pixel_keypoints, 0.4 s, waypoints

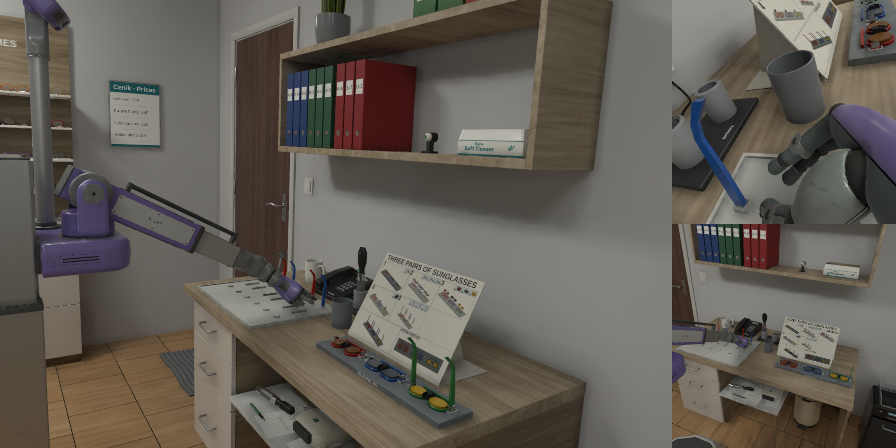R -95 273 1887, 62 52 59, 54 25 -80, 20, tips 15 30 122, 24 65 123, 6 65 123, -8 31 79, -18 32 70. Base. Camera 618, 4 -99 -15

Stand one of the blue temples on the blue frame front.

R465586516482605518489612514t500500500i500500499m500500500r500500499l500500500
